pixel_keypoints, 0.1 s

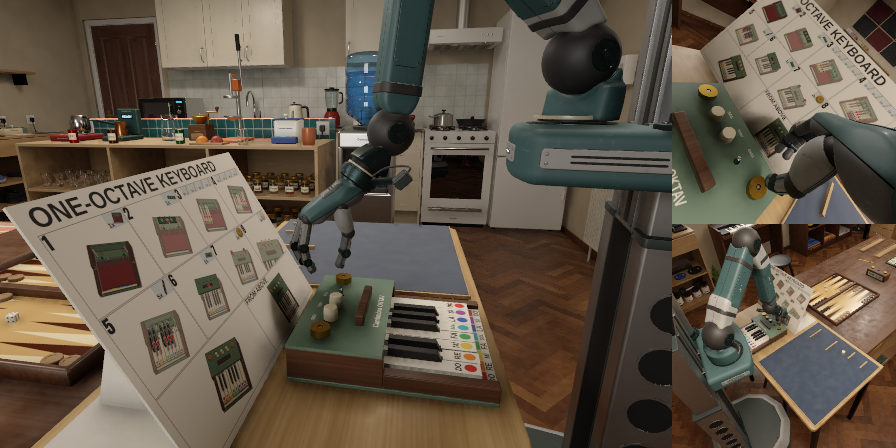R -18 63 671, 1 96 28, -98 6 -18, 32, tips 15 23 124, 24 70 126, 7 70 125. Base. Camera 341, -1 -96 -28

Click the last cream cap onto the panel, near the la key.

R481439586495536578469537588t500500501i500500500m500500500 B500500500
